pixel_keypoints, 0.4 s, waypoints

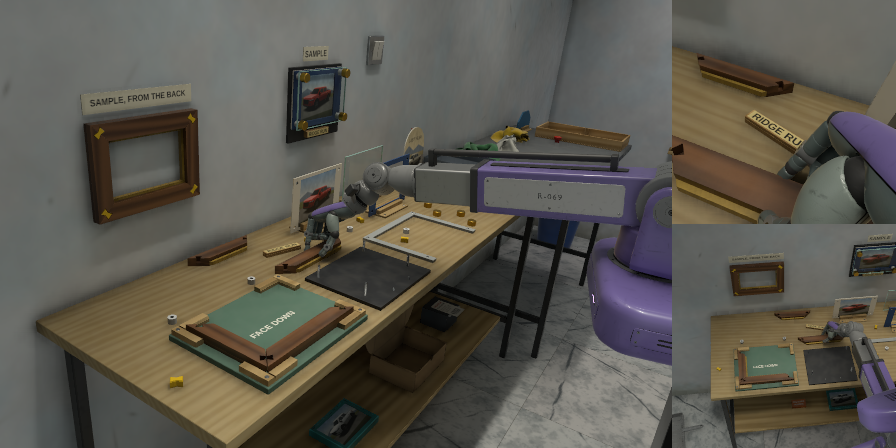R -51 61 1342, -28 96 -7, -82 -20 53, 12, tips 15 25 122, 15 69 123, 6 34 82, -9 30 74, -17 31 65. Base. Camera 578, 6 -93 -37

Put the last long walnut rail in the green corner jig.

R492454493481528496475524491t501511497i501489498m501498494r500498494l501499495 B500500500
